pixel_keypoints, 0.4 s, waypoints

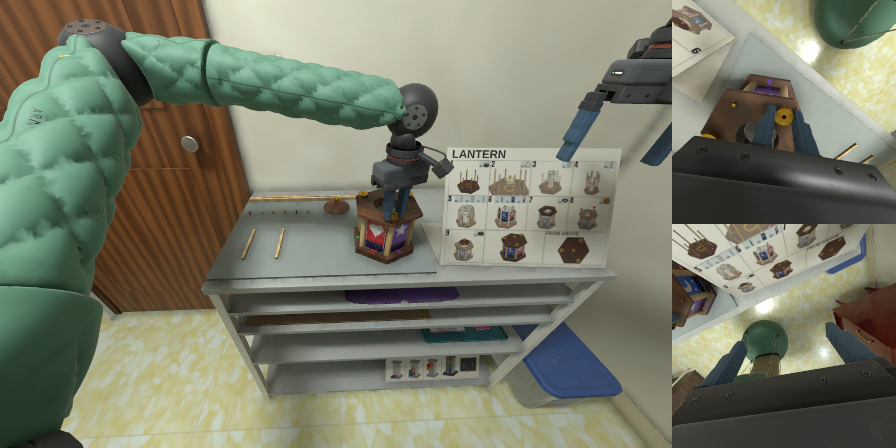R 430 -109 352, 0 81 58, 99 9 -14, 110. L 133 -27 514, 1 81 59, -91 26 -34, 24. Base. Camera 440, 0 -81 -59

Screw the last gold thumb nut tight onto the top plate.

R837254499 L565407503549480529564485475 B500500500
